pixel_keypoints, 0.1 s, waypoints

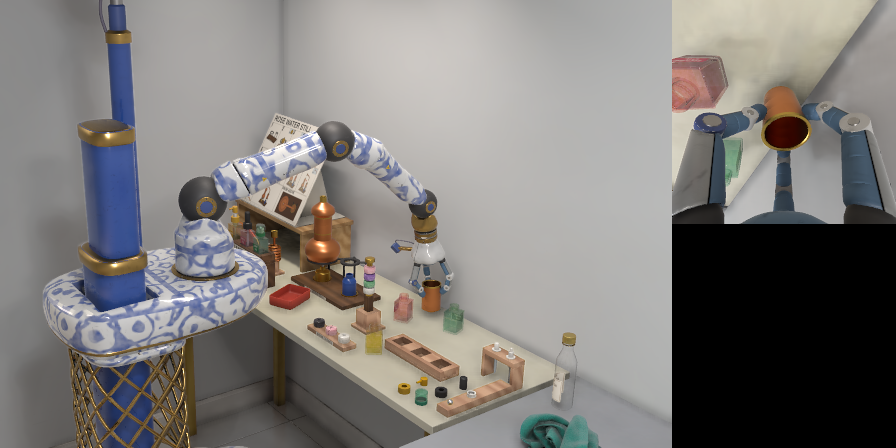R 256 173 2397, 13 90 41, 81 -34 48, 45, tips 0 -30 146, 27 16 146, -27 15 146. Base. Camera 996, 1 -95 -32

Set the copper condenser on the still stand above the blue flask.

R590526498586591499600580496t500521491i474485487m526485487 B501500500
